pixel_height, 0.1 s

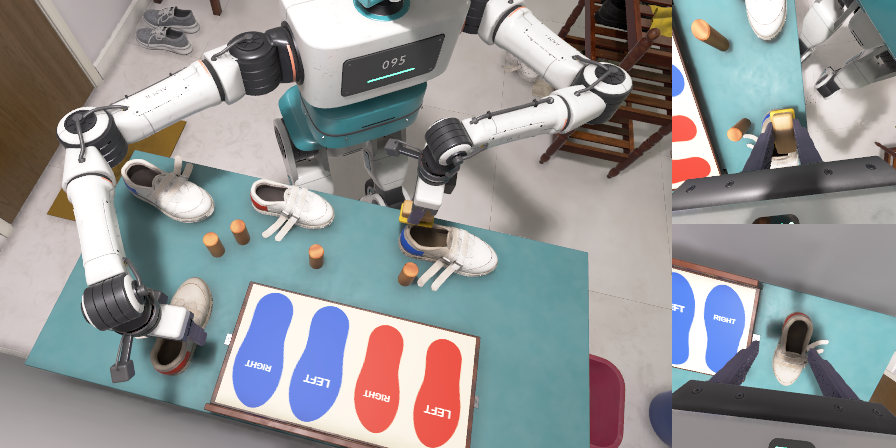R -277 834 140, 1 100 1, -99 1 14, 91. L 202 833 407, 0 100 0, 23 0 97, 33. Base. Camera 961, 3 91 41, 100 -3 0

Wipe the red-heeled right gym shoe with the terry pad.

R161341114499508501500 L414210128500500500467 B500500500
